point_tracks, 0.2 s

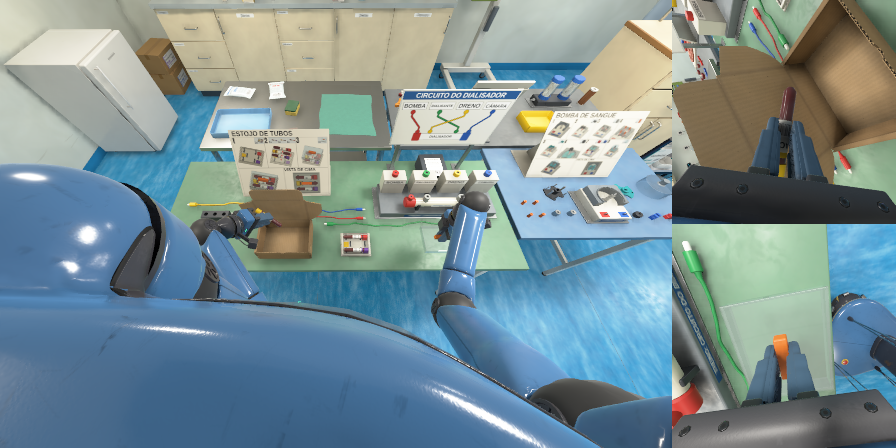R 402 47 849, 0 47 88, 0 88 -47, 13. L -246 -18 796, 48 -18 86, -60 65 47, 15. Base. Camera 1714, 0 -48 -88
0: (456.1, 220.2, 0.743)
1: (440.0, 231.6, 0.856)
2: (442.0, 239.5, 0.841)
10: (237.1, 224.1, 0.693)
11: (263.7, 221.2, 0.804)
12: (268.2, 214.8, 0.788)
base: (0.000, 0.000, 0.000)

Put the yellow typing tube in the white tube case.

0: (456.1, 220.1, 0.743)
1: (440.4, 233.1, 0.853)
2: (441.6, 237.9, 0.844)
10: (247.6, 221.7, 0.690)
11: (274.5, 221.5, 0.798)
12: (278.3, 214.8, 0.785)
